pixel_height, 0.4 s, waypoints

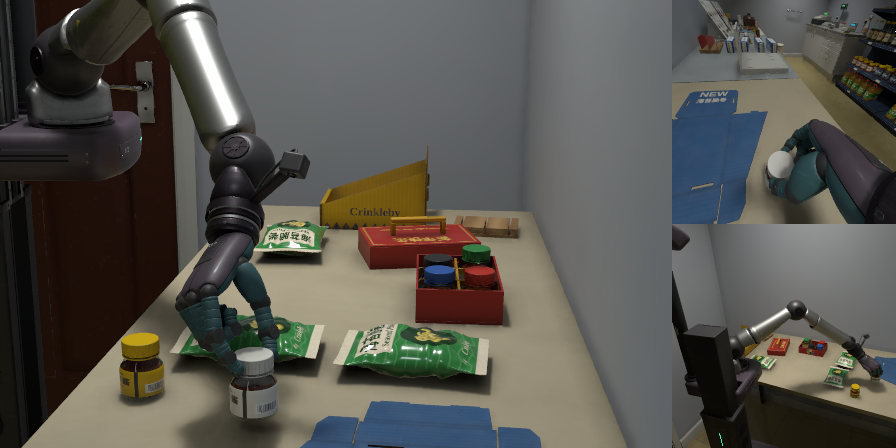R -88 374 932, 39 86 -31, -63 0 -78, 23, tips 15 19 124, 15 70 125, 6 44 69, -10 40 61, -21 40 55. Base. Camera 458, 0 24 97, 100 0 0

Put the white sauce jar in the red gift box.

R299283144500475500486t501514497i502486497m500500496r500500497l500501497 B500499500
